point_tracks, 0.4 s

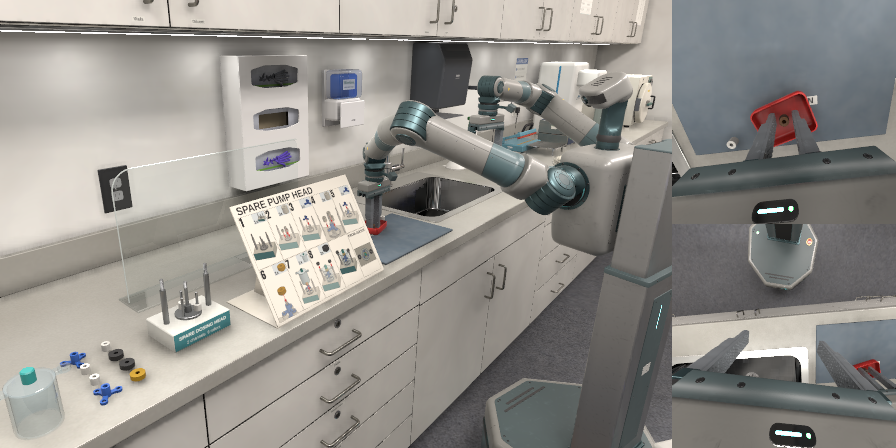R 519 -218 1745, 0 94 34, -82 19 -54, 128. L 131 6 1738, 0 94 33, -66 25 -71, 30. Base. Camera 615, 0 -94 -34
0: (485.3, 127.1, 1.705)
1: (495.3, 158.7, 1.785)
2: (467.7, 164.0, 1.705)
10: (373.0, 191.8, 1.698)
11: (367.8, 226.5, 1.721)
12: (376.4, 222.9, 1.756)
base: (0.000, 0.000, 0.000)

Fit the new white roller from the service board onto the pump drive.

0: (485.4, 127.0, 1.704)
1: (495.5, 158.7, 1.784)
2: (467.8, 163.9, 1.705)
10: (374.1, 181.6, 1.692)
11: (368.8, 216.6, 1.714)
12: (377.4, 213.1, 1.750)
